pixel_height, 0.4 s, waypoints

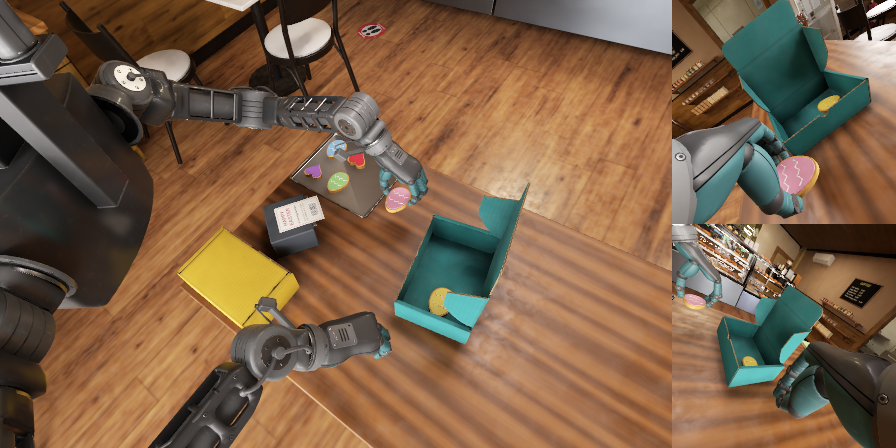R -37 678 213, 20 98 8, 93 -22 28, 0, tips 14 42 123, 22 51 125, 4 50 125, -12 51 122. L 53 732 566, 2 100 -1, -86 2 51, 48, tips 15 -9 124, 21 -73 125, 4 -71 125, -12 -66 122. Base. Camera 839, -12 82 56, 99 14 0

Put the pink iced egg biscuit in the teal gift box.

R368340161500500500500t501501500i500499500m500499500r500500500 L448240103499494499486t502490499i500505499m500503499r500500500 B500500500
